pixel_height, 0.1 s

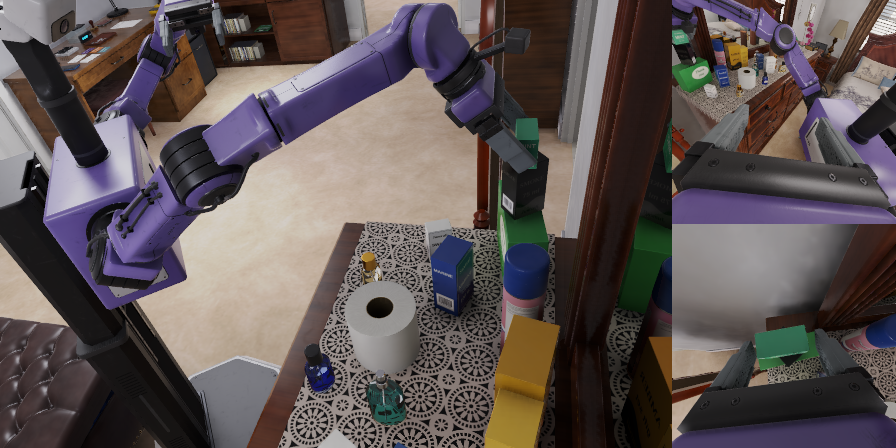R 193 420 622, 60 79 -16, -25 0 -97, 83. L -342 315 989, 14 35 -92, -99 -2 -16, 94. Camera 669, -12 64 76, 98 18 0

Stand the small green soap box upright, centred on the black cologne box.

R521142249500500500501 L193041354
